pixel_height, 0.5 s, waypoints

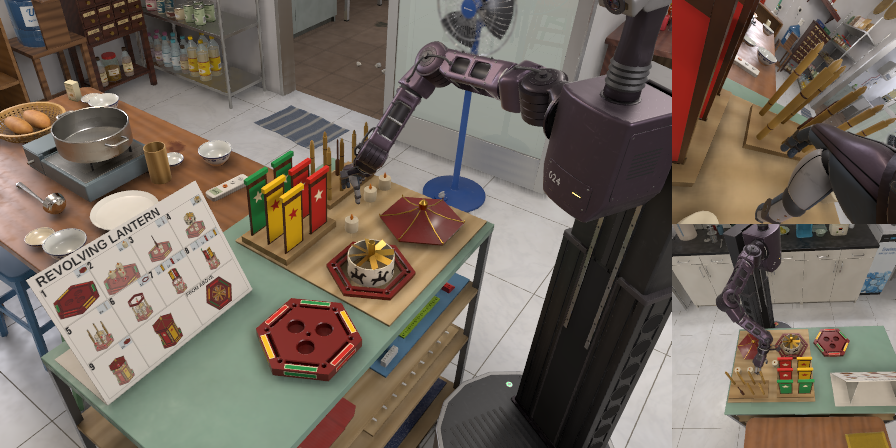R 40 973 1373, 0 100 0, -39 0 92, 66, tips 13 0 105, 20 79 105, 5 79 105, -8 34 56, -17 33 50. Base. Camera 1049, 0 62 78, 100 0 0

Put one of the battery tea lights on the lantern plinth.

R353191091500500500501t500500500m500500500r500499500l499500500 B500500500
